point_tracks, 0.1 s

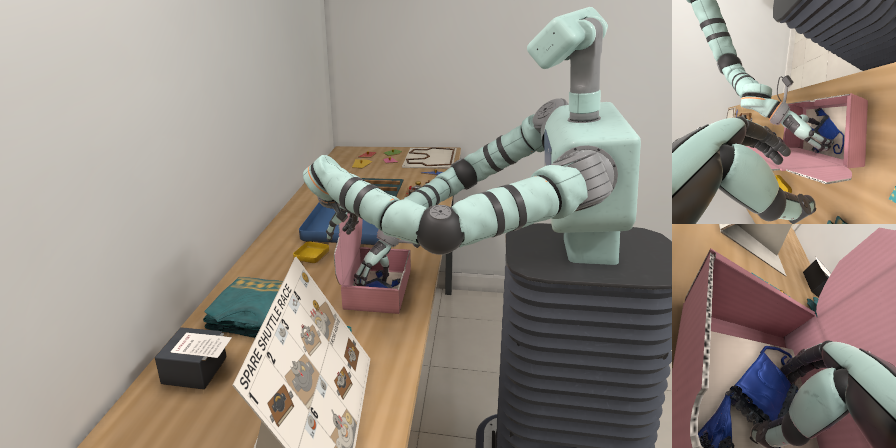R 106 161 1593, 2 90 43, -86 24 -45, 60, tips 13 6 104, 17 78 105, 4 80 106. L 8 21 1377, -26 78 57, -71 25 -66, 47, tips 13 -10 104, 18 -69 105, 4 -69 105. Base. Camera 821, -6 -91 -40
0: (373.7, 242.6, 1.541)
1: (385.3, 277.0, 1.611)
2: (361.4, 285.3, 1.574)
3: (0.013, 0.006, 0.104)
4: (0.017, 0.078, 0.105)
5: (0.004, 0.080, 0.106)
10: (351.9, 190.8, 1.308)
11: (328.2, 235.4, 1.354)
12: (347.8, 228.1, 1.399)
13: (0.013, -0.010, 0.104)
14: (0.018, -0.069, 0.105)
15: (0.004, -0.069, 0.105)
base: (0.000, 0.000, 0.000)

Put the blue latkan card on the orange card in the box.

0: (373.6, 242.5, 1.541)
1: (383.1, 277.7, 1.607)
2: (363.6, 284.5, 1.578)
3: (0.013, 0.009, 0.104)
4: (0.017, 0.076, 0.105)
5: (0.004, 0.079, 0.106)
10: (352.0, 190.8, 1.308)
11: (328.2, 235.3, 1.354)
12: (347.9, 228.1, 1.399)
15: (0.004, -0.070, 0.105)
